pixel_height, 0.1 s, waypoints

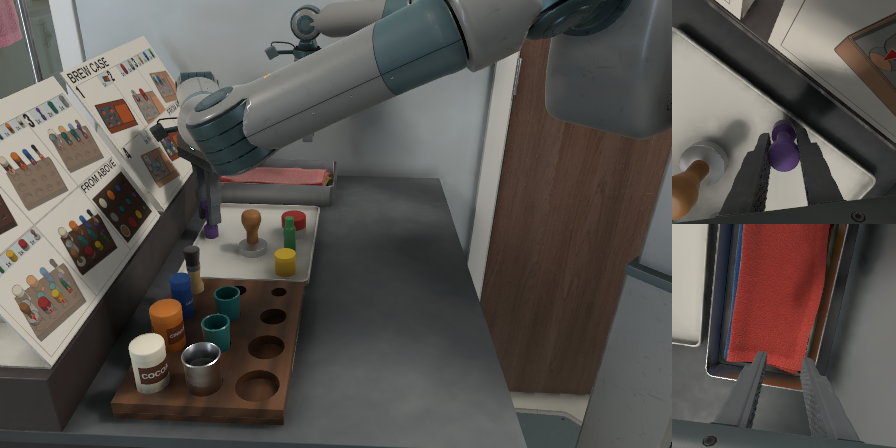R -62 428 1314, 0 100 0, 3 0 100, 39. L -255 517 1040, 0 100 0, -69 0 73, 28. Base. Camera 571, 1 46 89, 100 -1 0

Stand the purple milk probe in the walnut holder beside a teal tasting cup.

R307133143 L208205076500500500496 B500500500
